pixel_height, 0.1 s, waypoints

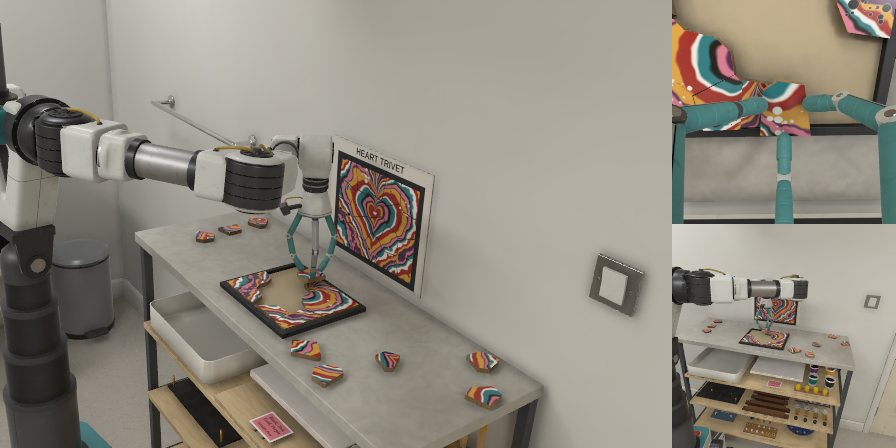R -15 743 1499, 1 100 0, -10 0 100, 37, tips 0 -24 199, 23 14 199, -21 12 199. Base. Camera 792, 2 38 92, 100 -6 0

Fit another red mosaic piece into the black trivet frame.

R306266048501496501485t500511497i486492496m513493496 B500499500
